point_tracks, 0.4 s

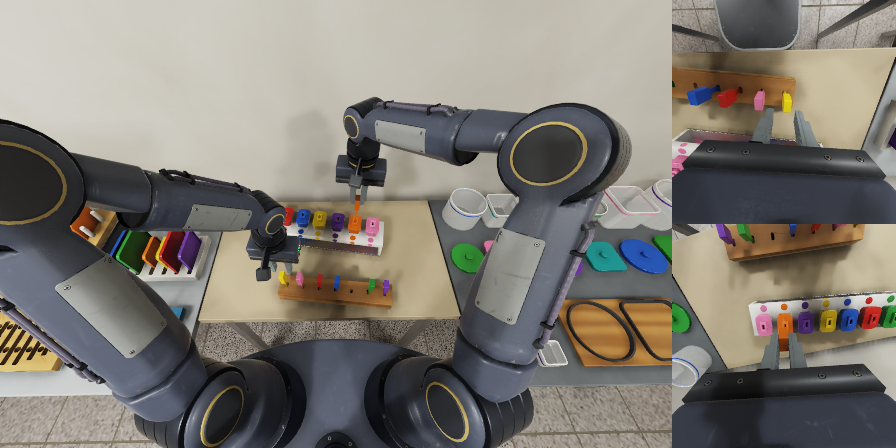R 56 -65 678, -1 59 80, -99 -11 7, 12. L -139 111 669, 0 58 81, -100 -8 5, 29. Base. Camera 747, 0 -58 -81
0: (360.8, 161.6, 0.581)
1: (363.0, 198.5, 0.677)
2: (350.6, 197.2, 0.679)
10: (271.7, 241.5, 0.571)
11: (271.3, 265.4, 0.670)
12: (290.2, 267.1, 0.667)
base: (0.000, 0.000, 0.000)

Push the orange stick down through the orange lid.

0: (360.4, 160.2, 0.608)
1: (360.4, 195.4, 0.705)
2: (352.9, 194.6, 0.706)
10: (271.3, 244.1, 0.575)
11: (270.9, 267.8, 0.674)
12: (289.8, 269.5, 0.671)
